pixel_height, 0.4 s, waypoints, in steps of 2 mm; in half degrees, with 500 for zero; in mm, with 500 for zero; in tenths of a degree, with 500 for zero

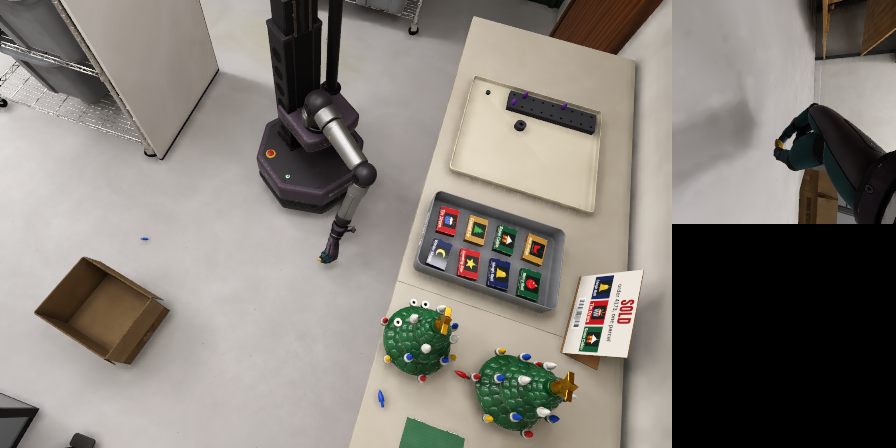R 25 1890 664, -65 74 -19, 24 -4 -97, 1, tips 15 36 124, 16 59 125, 6 44 70, -10 40 62, -21 40 55. Base. Camera 1953, 4 91 41, 100 -5 0

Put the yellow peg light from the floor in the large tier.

R326247079483524476499t502514495i502487495m500500495r500501496l500501497 B500500500
